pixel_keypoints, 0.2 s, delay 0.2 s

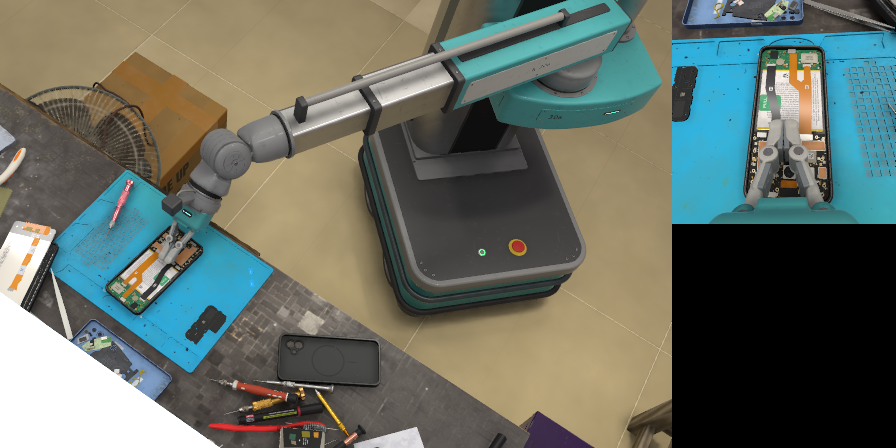R -278 52 1322, -51 84 16, -83 -53 15, 0. Camera 1227, 15 -49 -86

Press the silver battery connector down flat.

R367453501337550502327540502
